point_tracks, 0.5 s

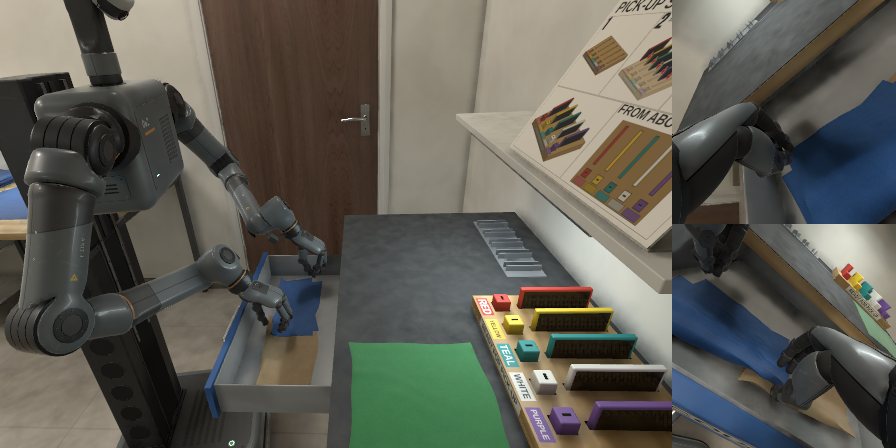R -164 253 975, 5 89 45, 100 -3 -7, 28, tips 17 25 124, 26 69 125, 6 69 125, -15 69 121. L -72 147 1138, -2 89 45, -100 -4 3, 0, tips 16 -41 122, 24 -52 125, 6 -51 125, -13 -51 121. Base. Camera 1379, -5 -89 -45
0: (266.5, 281.9, 0.921)
1: (263.7, 319.4, 0.977)
2: (281.8, 319.2, 0.974)
3: (0.017, 0.025, 0.124)
4: (0.026, 0.069, 0.125)
5: (0.006, 0.069, 0.125)
6: (-0.015, 0.069, 0.121)
10: (311.2, 236.8, 1.084)
11: (308.3, 270.8, 1.139)
12: (314.8, 271.1, 1.138)
13: (0.016, -0.041, 0.122)
14: (0.024, -0.052, 0.125)
15: (0.006, -0.051, 0.125)
16: (-0.013, -0.051, 0.121)
base: (0.000, 0.000, 0.000)

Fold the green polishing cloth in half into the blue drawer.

0: (264.9, 272.8, 0.909)
1: (262.1, 311.3, 0.965)
2: (280.5, 311.1, 0.961)
3: (0.017, 0.025, 0.123)
4: (0.026, 0.070, 0.124)
5: (0.006, 0.070, 0.124)
10: (306.1, 231.2, 1.076)
11: (305.8, 266.1, 1.131)
12: (312.5, 266.0, 1.130)
14: (0.024, -0.051, 0.125)
15: (0.006, -0.050, 0.124)
